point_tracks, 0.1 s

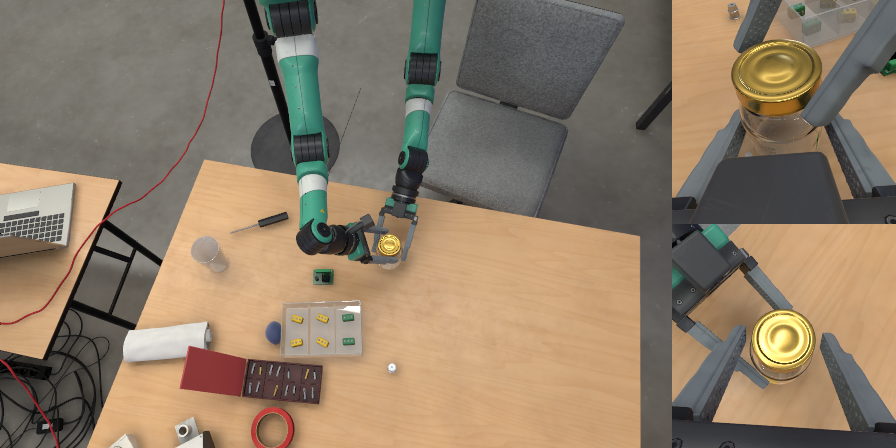R 130 54 1149, 73 10 68, 25 88 -41, 70. L 140 73 1202, -23 96 16, -94 -26 21, 68. Base. Camera 1182, -9 -40 -91
0: (353.4, 240.9, 1.067)
1: (381.6, 228.7, 1.167)
2: (392.4, 260.9, 1.130)
10: (400.0, 206.6, 1.183)
11: (372.2, 246.1, 1.211)
12: (404.6, 255.4, 1.192)
base: (0.000, 0.000, 0.000)

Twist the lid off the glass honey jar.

0: (352.5, 226.8, 1.083)
1: (389.1, 227.2, 1.167)
2: (385.2, 260.5, 1.133)
10: (400.0, 206.6, 1.183)
11: (373.6, 246.5, 1.210)
12: (403.1, 254.9, 1.194)
